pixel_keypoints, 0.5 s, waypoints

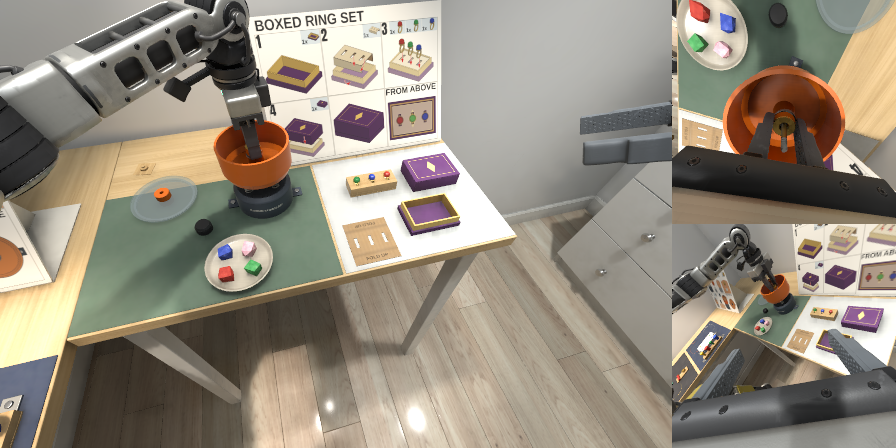R 269 -91 319, -80 -1 60, 54 -44 71, 110. L -150 -141 557, 0 62 78, -36 -73 58, 27. Base. Camera 484, 0 -62 -78

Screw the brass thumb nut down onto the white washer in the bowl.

R902333499 L399285501421379484412386516 B500500500
